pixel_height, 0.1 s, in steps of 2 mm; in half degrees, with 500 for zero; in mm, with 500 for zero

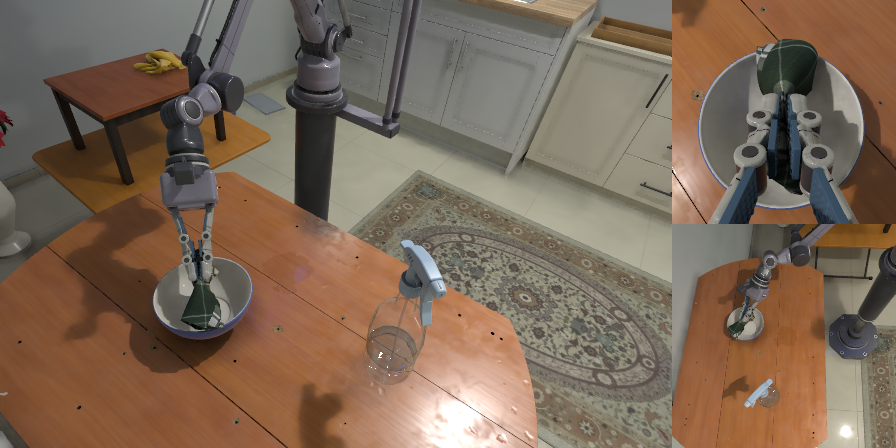R -169 475 411, 18 69 -70, -97 0 -26, 5. Camera 1377, 5 67 74, 100 -8 0

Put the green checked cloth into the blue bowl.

R200275441500500500498
